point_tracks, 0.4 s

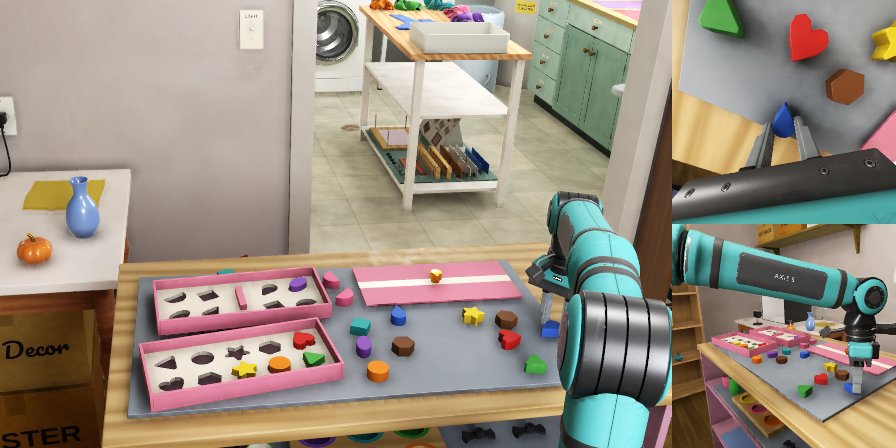R 413 187 1528, -4 90 44, -76 -31 57, 29. Base. Camera 852, 4 -90 -44
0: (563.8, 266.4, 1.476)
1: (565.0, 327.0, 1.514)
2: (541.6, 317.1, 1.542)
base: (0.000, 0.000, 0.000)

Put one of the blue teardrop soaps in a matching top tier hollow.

0: (549.5, 238.8, 1.459)
1: (549.3, 299.7, 1.500)
2: (529.1, 292.3, 1.522)
